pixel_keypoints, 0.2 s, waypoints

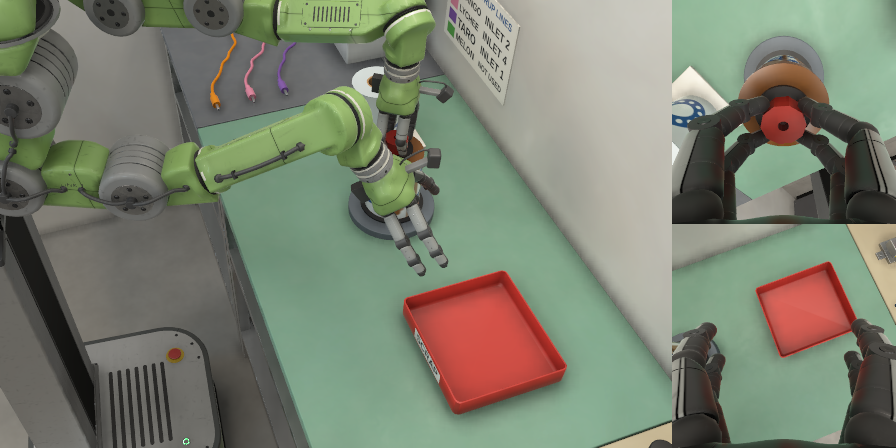R 139 4 1210, 55 57 61, 0 74 -68, 126, tips 18 -74 147, 18 74 147, -18 74 147, -18 -74 147. L 109 -153 1430, -1 68 74, -30 70 -65, 26, tips 18 21 146, 18 -22 146, -18 -20 146, -18 20 146. Base. Camera 1128, 0 -68 -73

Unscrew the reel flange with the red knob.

R549433500t500500500i500500500m500500500r500500500 L563294500560381504556366496t500480491i500529488m500527487r500473487
